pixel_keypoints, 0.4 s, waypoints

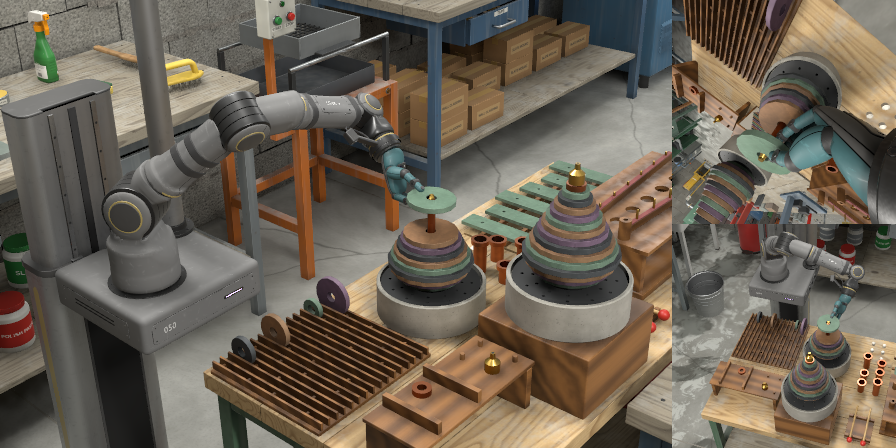R 156 -56 1907, 57 33 -75, 6 89 44, 6, tips 13 29 104, 19 46 105, 3 47 105. Base. Camera 1089, -4 -88 -47

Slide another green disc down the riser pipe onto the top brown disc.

R544427500583465506582479506t502520491i498486494m500493497 B500499500
